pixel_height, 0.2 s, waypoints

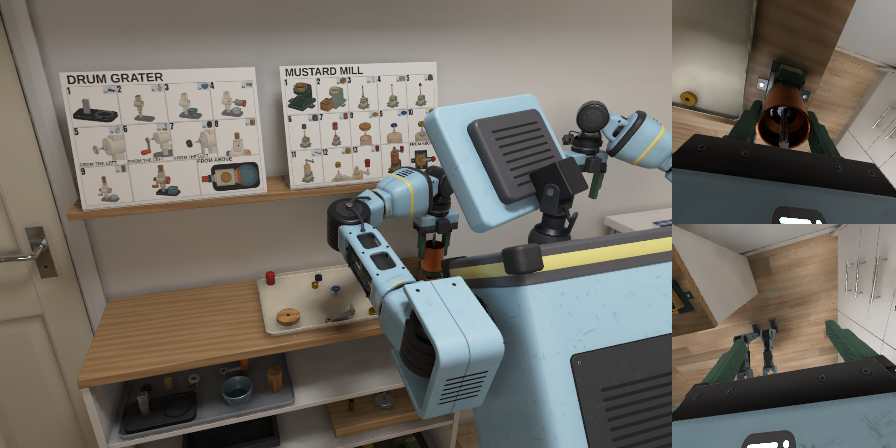R 627 399 1078, 0 100 0, 97 0 26, 110. L 263 558 1068, 0 100 1, 95 0 31, 59. Base. Camera 674, 0 40 92, 100 1 0

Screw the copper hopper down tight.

R574195275 L432252117500500500511 B500500500
